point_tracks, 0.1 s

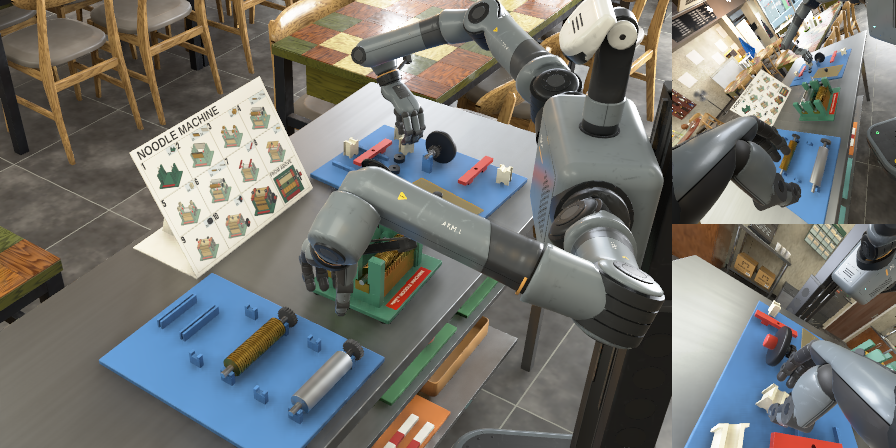R 184 -232 2196, 1 81 58, 57 48 -67, 33, tips 17 22 123, 26 72 125, 6 72 125, -15 72 121. L 0 103 1270, 1 81 59, 25 57 -78, 41, tips 16 -18 124, 26 -75 125, 6 -76 124, -15 -75 121. Base. Camera 1172, 0 -81 -59
0: (408.7, 90.2, 2.126)
1: (400.4, 128.4, 2.214)
2: (413.3, 136.7, 2.178)
3: (0.017, 0.022, 0.123)
4: (0.026, 0.072, 0.125)
5: (0.006, 0.072, 0.125)
6: (-0.015, 0.072, 0.121)
10: (334.3, 227.0, 1.200)
11: (340.4, 305.5, 1.246)
12: (330.0, 279.4, 1.294)
13: (0.016, -0.018, 0.124)
14: (0.026, -0.075, 0.125)
15: (0.006, -0.076, 0.124)
16: (-0.015, -0.075, 0.121)
base: (0.000, 0.000, 0.000)

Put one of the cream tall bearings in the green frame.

0: (408.4, 96.2, 2.134)
1: (400.1, 133.8, 2.222)
2: (412.9, 142.3, 2.187)
4: (0.026, 0.071, 0.125)
5: (0.006, 0.071, 0.125)
10: (334.5, 227.0, 1.199)
11: (340.6, 305.5, 1.246)
12: (330.2, 279.4, 1.294)
13: (0.017, -0.018, 0.124)
